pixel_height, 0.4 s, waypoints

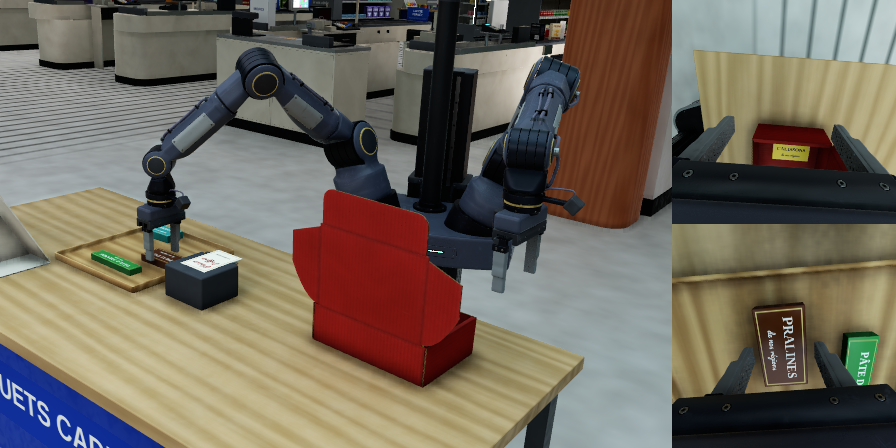R -386 667 1684, 1 100 0, -59 1 -81, 67. L 336 487 1196, 2 100 -1, -64 1 -77, 110. Base. Camera 702, 2 32 95, 100 -5 0

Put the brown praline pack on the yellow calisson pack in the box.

R162256020500500500500 L514274215500500500500
